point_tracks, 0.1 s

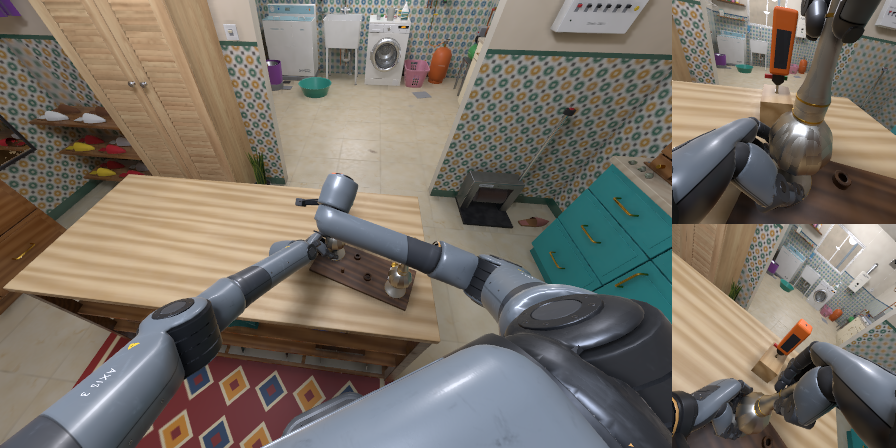R -3 -17 730, -1 67 75, 10 -74 66, 7, tips 15 34 122, 24 57 124, 6 59 124, -14 43 56. L -9 94 861, 69 48 55, 8 70 -71, 24, tips 21 -18 124, 26 -74 124, 6 -44 69, -13 -42 61. Base. Camera 738, 0 -66 -75
0: (334.3, 186.6, 0.641)
1: (333.5, 220.5, 0.721)
2: (334.4, 214.1, 0.739)
3: (0.015, 0.034, 0.122)
4: (0.024, 0.057, 0.124)
5: (0.006, 0.059, 0.124)
6: (-0.014, 0.043, 0.056)
10: (307.3, 234.2, 0.795)
11: (332.8, 254.1, 0.846)
12: (331.9, 244.5, 0.877)
13: (0.021, -0.018, 0.124)
14: (0.026, -0.074, 0.124)
15: (0.006, -0.044, 0.069)
16: (-0.013, -0.042, 0.061)
base: (0.000, 0.000, 0.000)

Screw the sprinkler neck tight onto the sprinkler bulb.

0: (334.0, 186.8, 0.644)
1: (332.9, 219.5, 0.728)
2: (334.9, 215.0, 0.740)
3: (0.022, 0.055, 0.114)
4: (0.023, 0.047, 0.120)
5: (0.006, 0.048, 0.119)
6: (-0.013, 0.042, 0.057)
10: (307.2, 236.8, 0.803)
11: (331.9, 255.3, 0.858)
12: (331.3, 248.9, 0.880)
13: (0.018, -0.027, 0.122)
14: (0.026, -0.067, 0.124)
